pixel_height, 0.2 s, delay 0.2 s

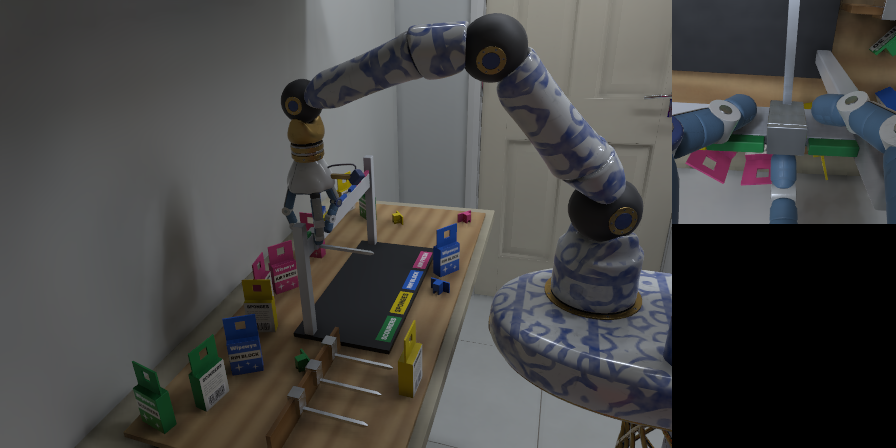R -71 450 937, 1 100 0, -75 1 -67, 40, tips 0 -28 147, 24 14 147, -24 14 147. Base. Camera 673, -3 42 91, 100 7 0

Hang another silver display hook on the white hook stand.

R314217252500500500504t500498500i502501500m498501500 B500500500
